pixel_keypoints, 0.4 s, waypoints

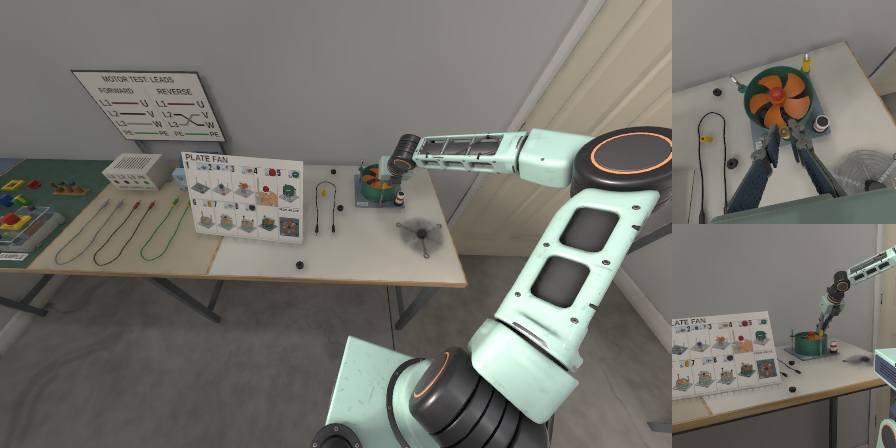R 187 -161 842, 2 6 100, 100 4 -3, 17. Base. Camera 709, 0 -62 -79

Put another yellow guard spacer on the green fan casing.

R555428521541440518554441518 B500500500
